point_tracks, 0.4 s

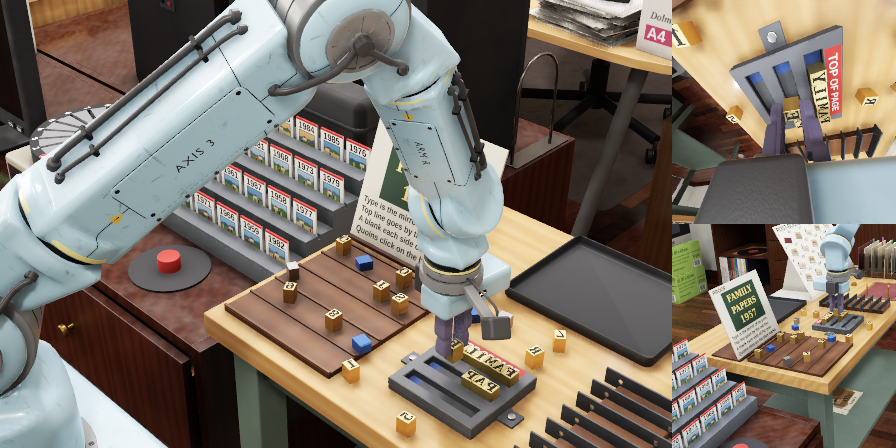R 128 137 1134, 1 85 53, 79 -33 52, 16. Base. Camera 769, -1 -85 -53
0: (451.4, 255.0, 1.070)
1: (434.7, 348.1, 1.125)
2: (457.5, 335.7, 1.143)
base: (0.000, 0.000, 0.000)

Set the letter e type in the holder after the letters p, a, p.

0: (459.0, 263.1, 1.065)
1: (444.8, 356.0, 1.119)
2: (461.8, 344.0, 1.137)
